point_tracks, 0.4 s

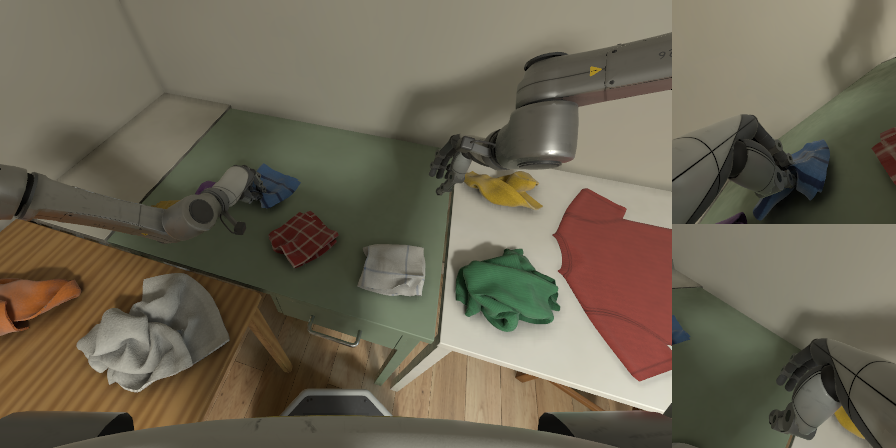R 220 -93 618, -26 56 79, 8 -80 59, 34, tips 14 25 134, 25 76 135, 7 76 135, -11 76 131. L -209 -88 780, 17 12 98, -28 96 -7, 0, tips 17 -41 135, 26 -55 136, 10 -56 137, -11 -51 132. Base. Head 0 53. Camera 1395, 0 -59 -80
0: (473.9, 134.6, 0.523)
1: (439.8, 188.7, 0.602)
2: (436.5, 170.6, 0.634)
3: (0.014, 0.025, 0.134)
4: (0.025, 0.076, 0.135)
5: (0.007, 0.076, 0.135)
6: (-0.011, 0.076, 0.131)
10: (235.2, 178.2, 0.662)
11: (256.5, 193.8, 0.779)
12: (258.7, 186.8, 0.781)
13: (0.017, -0.041, 0.135)
14: (0.026, -0.055, 0.136)
15: (0.010, -0.056, 0.137)
16: (-0.011, -0.051, 0.132)
base: (0.000, 0.000, 0.000)
head: (0.000, 0.930)

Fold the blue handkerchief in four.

0: (474.0, 134.6, 0.523)
1: (439.8, 188.7, 0.602)
2: (436.5, 170.6, 0.634)
3: (0.014, 0.026, 0.134)
5: (0.007, 0.077, 0.136)
6: (-0.011, 0.076, 0.132)
10: (232.3, 187.6, 0.662)
11: (255.1, 199.7, 0.779)
12: (257.1, 192.6, 0.780)
13: (0.022, -0.084, 0.113)
14: (0.019, -0.031, 0.124)
15: (0.006, -0.042, 0.129)
16: (-0.011, -0.051, 0.131)
head: (0.001, 0.931)
